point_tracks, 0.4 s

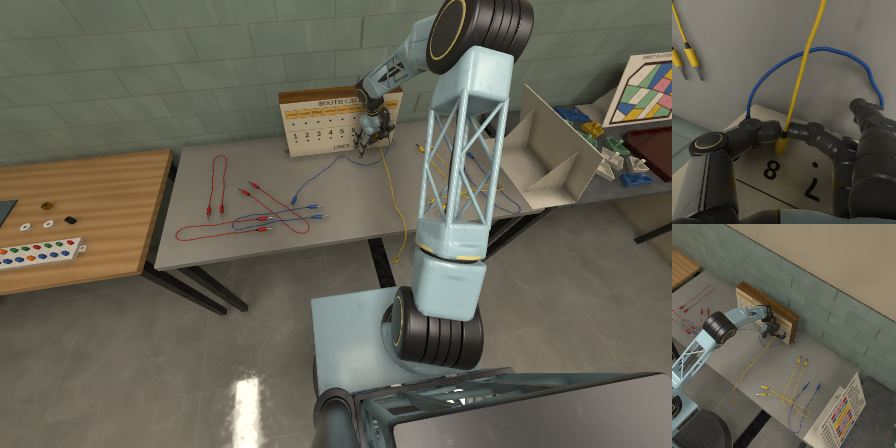R 184 -372 1066, 24 31 92, -91 41 10, 2, tips 0 -15 156, 30 94 176, 0 11 159, -30 96 176. Base. Camera 781, 0 -53 -85
0: (374.1, 120.0, 0.955)
1: (379.0, 137.8, 1.064)
2: (374.3, 140.1, 1.067)
3: (0.000, -0.015, 0.156)
4: (0.030, 0.094, 0.176)
5: (0.000, 0.011, 0.159)
6: (-0.030, 0.096, 0.176)
base: (0.000, 0.000, 0.000)

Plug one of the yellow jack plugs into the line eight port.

0: (373.9, 119.7, 0.957)
1: (378.5, 137.8, 1.067)
2: (374.3, 139.8, 1.069)
3: (0.000, -0.003, 0.150)
4: (0.030, 0.095, 0.176)
5: (0.000, -0.010, 0.146)
